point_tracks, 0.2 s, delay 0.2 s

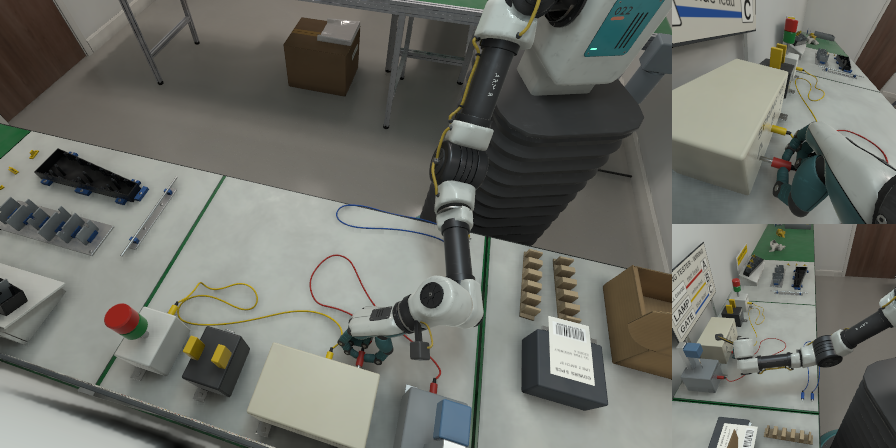R 47 268 721, -16 84 52, -93 -30 20, 2, tips 17 34 106, 19 57 108, 7 44 65, -10 42 58, -22 41 53. Base. Camera 1587, 0 -56 -83
0: (371.5, 315.0, 0.658)
1: (363.9, 359.5, 0.719)
2: (353.6, 355.4, 0.723)
3: (0.017, 0.034, 0.106)
4: (0.019, 0.057, 0.108)
5: (0.007, 0.044, 0.065)
6: (-0.010, 0.042, 0.058)
7: (-0.022, 0.041, 0.053)
base: (0.000, 0.000, 0.000)

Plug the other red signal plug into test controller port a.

0: (371.0, 320.8, 0.652)
1: (363.0, 365.2, 0.712)
2: (353.4, 361.4, 0.716)
3: (0.021, 0.052, 0.096)
4: (0.022, 0.040, 0.096)
5: (0.007, 0.045, 0.064)
6: (-0.010, 0.043, 0.057)
7: (-0.022, 0.041, 0.052)
